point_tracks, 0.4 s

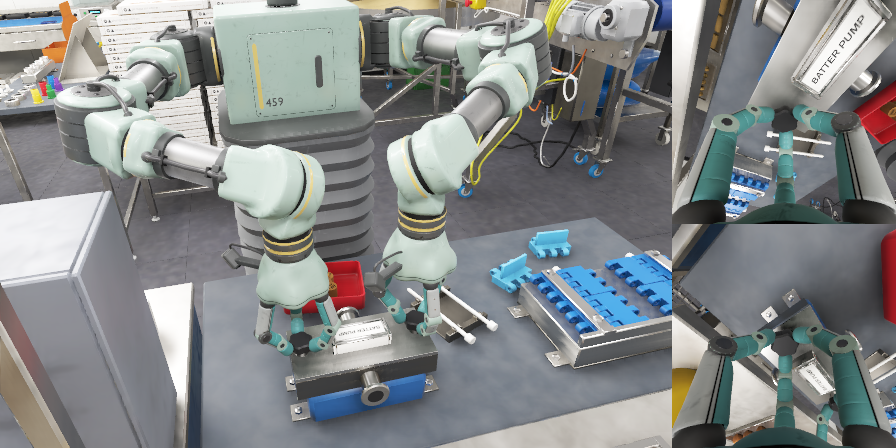R -50 158 653, 4 85 52, 80 -34 49, 26, tips 0 -20 146, 19 9 146, -18 12 146. L 114 133 680, 4 85 52, -96 -11 25, 26, tips 0 21 146, 15 -12 146, -21 -9 146. Base. Camera 590, -4 -85 -52
0: (290.7, 268.1, 0.590)
1: (284.3, 346.0, 0.642)
2: (312.2, 330.7, 0.664)
3: (0.000, -0.020, 0.146)
4: (0.019, 0.009, 0.146)
5: (-0.018, 0.012, 0.146)
10: (419.0, 246.3, 0.618)
11: (398.7, 313.5, 0.686)
12: (430.9, 318.5, 0.674)
13: (0.000, 0.021, 0.146)
14: (0.015, -0.012, 0.146)
15: (-0.021, -0.009, 0.146)
base: (0.000, 0.000, 0.000)

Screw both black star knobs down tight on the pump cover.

0: (290.9, 266.6, 0.590)
1: (287.5, 338.8, 0.651)
2: (310.0, 335.0, 0.655)
3: (0.000, 0.002, 0.134)
4: (-0.010, -0.003, 0.128)
5: (0.007, -0.006, 0.128)
10: (418.3, 244.4, 0.619)
11: (405.3, 309.8, 0.689)
12: (423.5, 319.0, 0.671)
13: (0.000, -0.002, 0.134)
14: (-0.009, 0.008, 0.128)
15: (0.009, 0.004, 0.128)
